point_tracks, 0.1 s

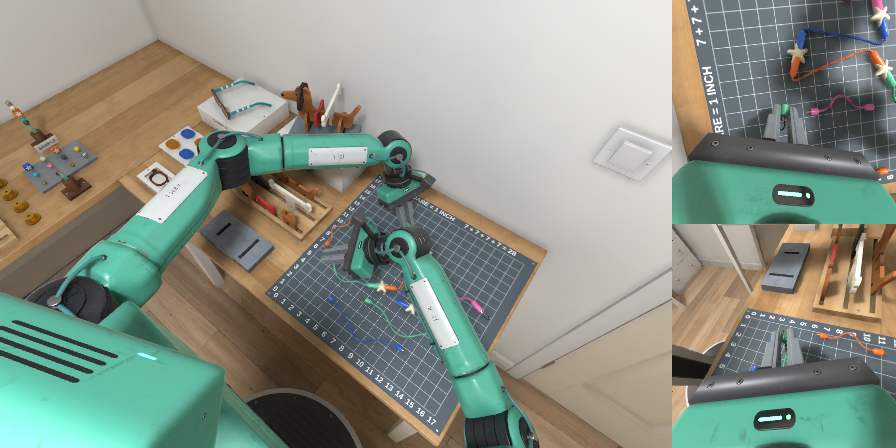R -17 75 856, -77 16 62, 25 -81 52, 9. L 184 -6 958, 26 79 55, -83 47 -29, 11. Base. Camera 1637, -3 -55 -83
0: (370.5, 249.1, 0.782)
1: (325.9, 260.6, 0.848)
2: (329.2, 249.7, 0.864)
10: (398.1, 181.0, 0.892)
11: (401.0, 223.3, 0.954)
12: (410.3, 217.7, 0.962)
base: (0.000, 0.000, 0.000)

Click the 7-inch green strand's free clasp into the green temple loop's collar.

0: (390.3, 241.5, 0.775)
1: (345.5, 246.9, 0.851)
2: (348.7, 239.9, 0.861)
10: (384.5, 184.7, 0.888)
11: (392.5, 224.8, 0.952)
12: (397.8, 220.5, 0.960)
